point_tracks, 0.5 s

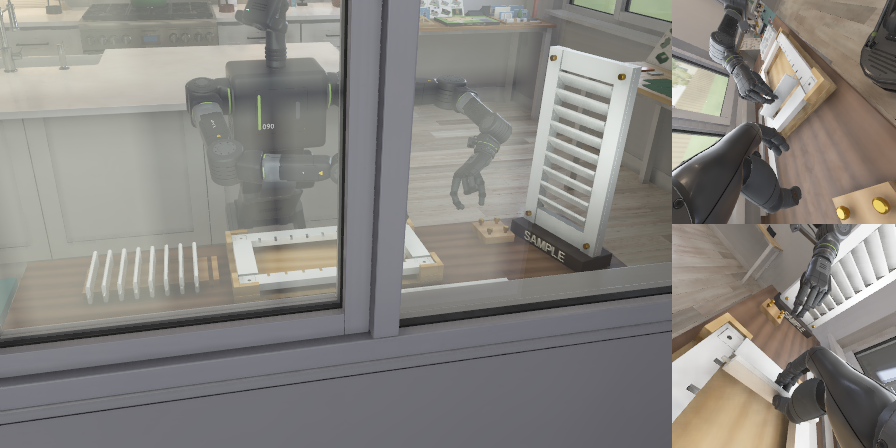R 152 13 1734, 19 94 29, 97 -23 12, 5, tips 15 35 124, 24 54 126, 7 55 125, -10 43 56, -22 41 51. L 376 -59 1802, 15 99 6, 92 -16 35, 53, tips 15 -13 124, 24 -81 126, 6 -81 125, -10 -40 66, -22 -39 59. Base. Camera 1653, 1 -89 -45
0: (384.4, 185.1, 1.699)
1: (387.3, 228.8, 1.733)
2: (396.2, 226.7, 1.736)
3: (0.015, 0.035, 0.124)
4: (0.024, 0.054, 0.126)
5: (0.007, 0.055, 0.125)
6: (-0.010, 0.043, 0.056)
7: (-0.022, 0.041, 0.051)
10: (463.7, 159.1, 1.795)
11: (480.6, 199.9, 1.815)
12: (458.4, 203.8, 1.789)
13: (0.015, -0.013, 0.124)
14: (0.024, -0.081, 0.126)
15: (0.006, -0.081, 0.125)
16: (-0.010, -0.040, 0.066)
17: (-0.022, -0.039, 0.059)
base: (0.000, 0.000, 0.000)

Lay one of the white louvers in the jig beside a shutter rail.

0: (382.6, 194.4, 1.707)
1: (386.7, 237.1, 1.744)
2: (393.7, 235.3, 1.746)
3: (0.017, 0.053, 0.117)
4: (0.022, 0.044, 0.122)
5: (0.005, 0.048, 0.121)
7: (-0.021, 0.041, 0.051)
10: (463.6, 159.2, 1.795)
11: (480.6, 199.9, 1.815)
12: (458.2, 203.8, 1.789)
14: (0.024, -0.080, 0.125)
15: (0.006, -0.081, 0.126)
16: (-0.010, -0.039, 0.066)
17: (-0.021, -0.039, 0.059)
